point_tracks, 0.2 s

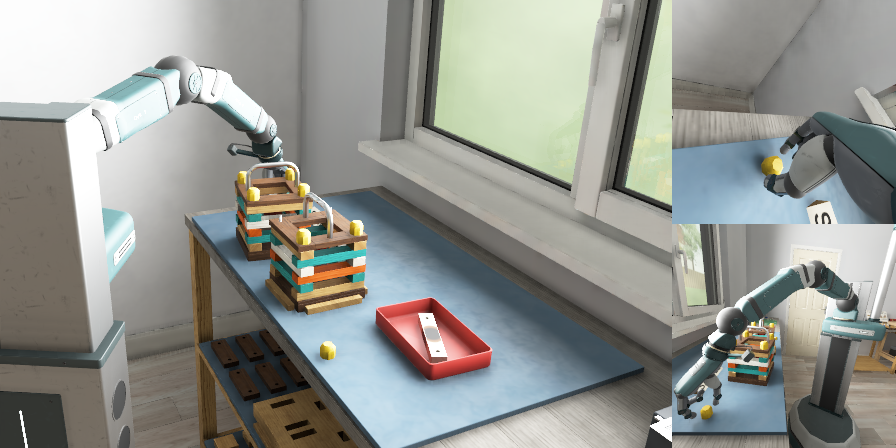R -165 -63 1898, -3 97 25, 37 -22 90, 23, tips 15 21 124, 15 73 125, 6 44 74. Base. Camera 714, 3 -92 -38
0: (274.3, 155.3, 1.868)
1: (270.2, 201.1, 1.879)
2: (277.2, 198.0, 1.918)
3: (0.015, 0.021, 0.124)
4: (0.015, 0.073, 0.125)
5: (0.006, 0.044, 0.074)
base: (0.000, 0.000, 0.000)

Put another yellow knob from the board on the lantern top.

0: (274.0, 159.8, 1.872)
1: (270.0, 205.4, 1.883)
2: (277.1, 202.2, 1.922)
4: (0.015, 0.072, 0.125)
